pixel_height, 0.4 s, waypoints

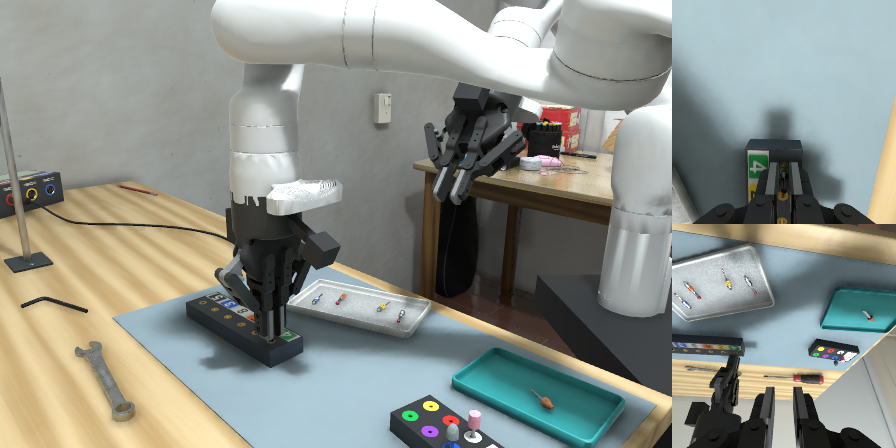R 142 139 630, -41 76 -50, 77 0 -64, 15. L -73 278 551, 0 100 0, -68 0 -73, 8. Camera 333, 0 29 96, 100 0 0

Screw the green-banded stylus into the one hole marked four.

R453181194500500500500 L270314055500504500492
